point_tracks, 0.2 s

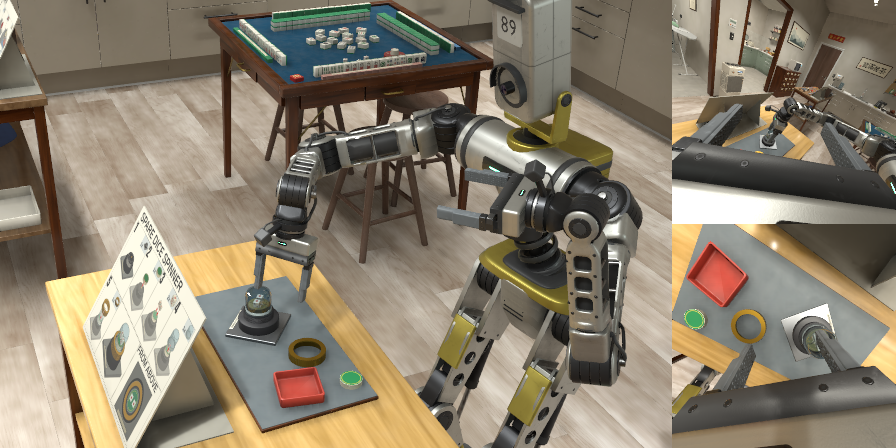R -112 130 1831, -15 93 35, -93 -26 28, 85. L 201 -50 1496, -88 -20 44, 47 -54 70, 110. Base. Camera 1155, 3 -87 -49
0: (287.3, 232.5, 1.789)
1: (303.1, 295.0, 1.817)
2: (255.7, 280.5, 1.846)
10: (529.1, 206.4, 1.443)
11: (472.4, 172.7, 1.541)
12: (442.5, 213.6, 1.450)
base: (0.000, 0.000, 0.000)

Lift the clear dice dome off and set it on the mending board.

0: (283.9, 225.0, 1.797)
1: (295.5, 289.4, 1.815)
2: (252.2, 271.6, 1.857)
